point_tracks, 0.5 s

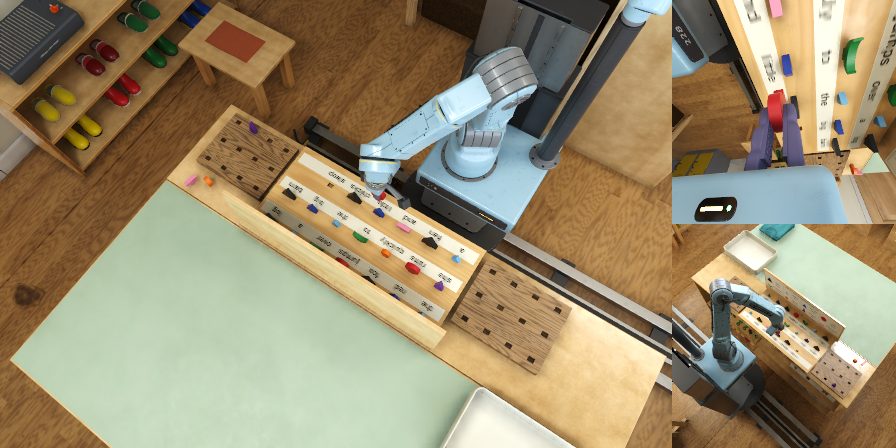R 111 -80 1356, 7 37 93, -56 78 -27, 11. Base. Camera 1342, -6 -37 -93
0: (377.0, 172.0, 1.244)
1: (379.9, 188.5, 1.360)
2: (373.6, 197.4, 1.351)
base: (0.000, 0.000, 0.000)

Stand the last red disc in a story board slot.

0: (332.3, 150.2, 1.285)
1: (337.7, 169.4, 1.399)
2: (333.5, 175.0, 1.393)
